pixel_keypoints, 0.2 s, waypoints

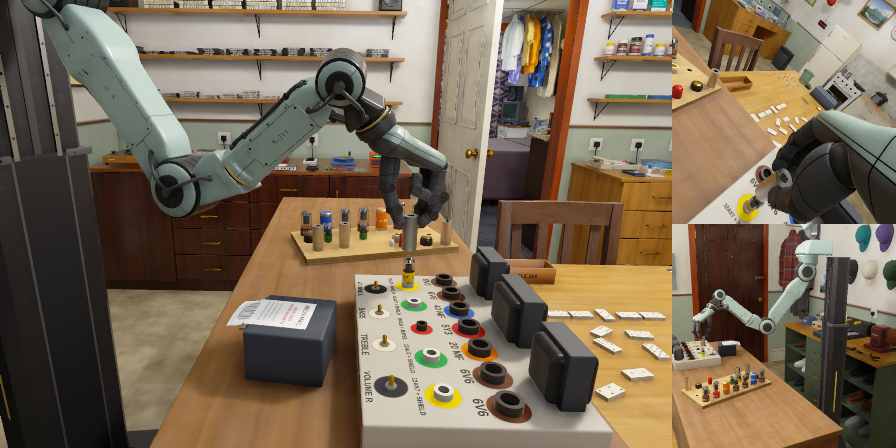R 127 -12 769, 3 95 30, 95 -12 28, 18, tips 20 37 149, 31 74 150, 8 74 150, -14 51 68. Base. Camera 388, 1 -96 -29

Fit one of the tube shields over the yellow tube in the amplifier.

R575392495568499497580496492t500513496i499494498m500495498r500499501 B500500500
